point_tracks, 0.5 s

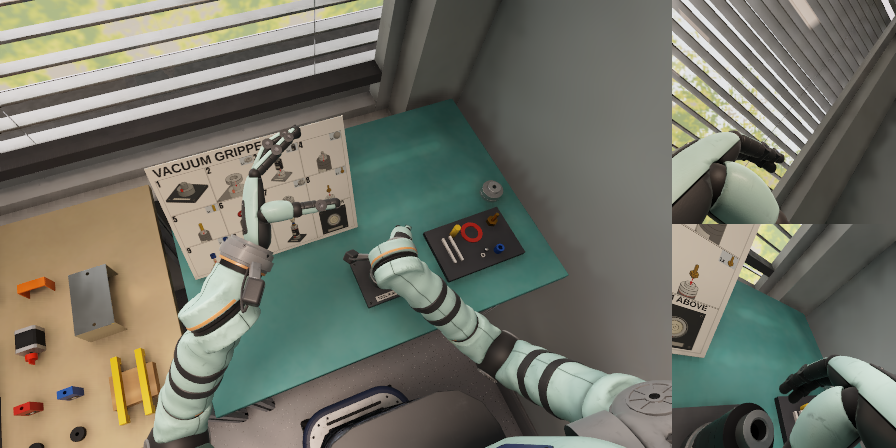R 119 60 861, -4 44 90, 43 -80 42, 67, tips 12 -1 104, 18 79 106, 4 79 105. L -28 -67 494, 87 -48 14, 49 87 -6, 81, tips 13 10 103, 18 -89 104, 3 -89 105. Base. Camera 953, 4 -44 -90
0: (402.3, 226.8, 0.754)
1: (383.8, 269.2, 0.843)
2: (398.9, 234.8, 0.879)
3: (0.012, -0.001, 0.104)
4: (0.018, 0.079, 0.106)
5: (0.004, 0.079, 0.105)
10: (221.5, 215.0, 0.476)
11: (331.8, 203.8, 0.491)
12: (291.3, 132.0, 0.496)
13: (0.013, 0.010, 0.103)
14: (0.018, -0.089, 0.104)
15: (0.003, -0.089, 0.105)
base: (0.000, 0.000, 0.000)

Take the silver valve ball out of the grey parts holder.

0: (416.4, 224.2, 0.759)
1: (399.3, 264.5, 0.851)
2: (408.6, 234.3, 0.883)
3: (0.012, 0.009, 0.104)
4: (0.018, 0.072, 0.106)
5: (0.003, 0.071, 0.105)
10: (221.2, 214.9, 0.477)
11: (331.5, 203.8, 0.491)
12: (291.0, 132.0, 0.497)
